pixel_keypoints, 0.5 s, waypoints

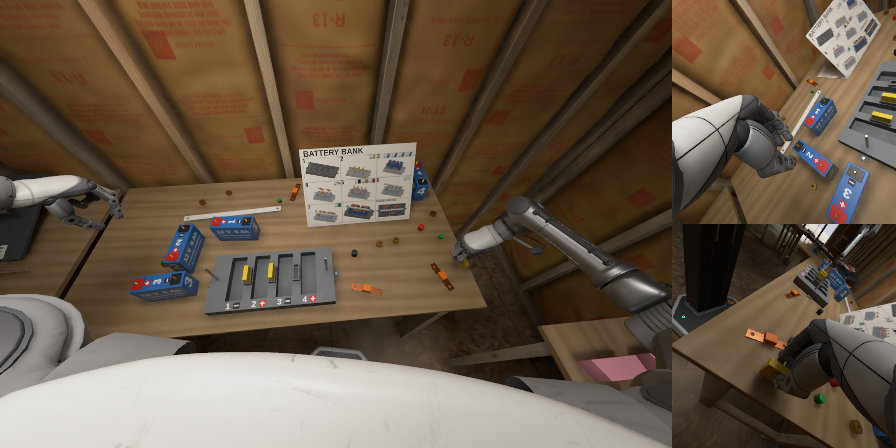R 443 121 781, 0 57 82, -99 11 -7, 9, tips 16 38 134, 25 63 135, 8 62 135, -11 44 68. L -541 -13 528, 0 57 82, -38 76 -53, 22, tips 15 -31 134, 25 -69 136, 7 -70 135, -11 -43 71. Base. Head 5 55. Camera 758, 0 -57 -82

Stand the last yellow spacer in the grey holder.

R627510413613539424607540425t502518494i499491497m499491496r500501494 L218435499264500503277483496t500501500i500500500m500500500r500500500 B500500500 E501500
